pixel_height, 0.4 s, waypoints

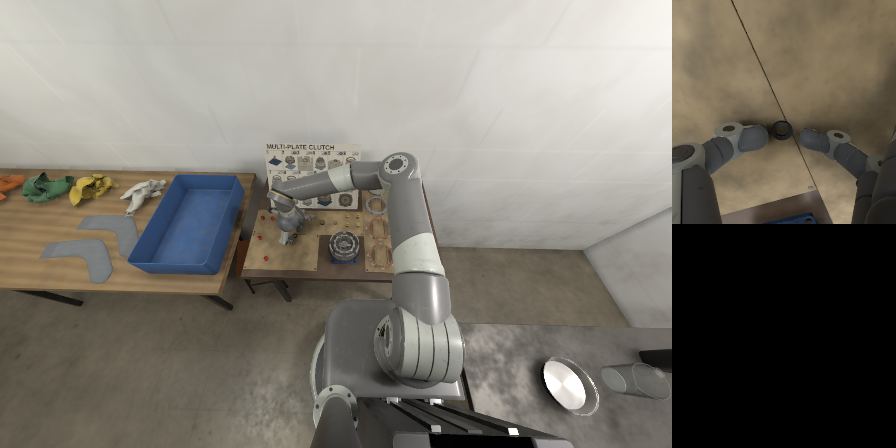R -184 866 507, 0 100 0, 45 0 89, 31, tips 0 -28 158, 30 123 159, 0 26 160, -30 122 159. Camera 875, 0 84 55, 100 0 0

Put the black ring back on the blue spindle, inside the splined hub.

R294234003500500500498t500503500i500503498m500498500r500503497
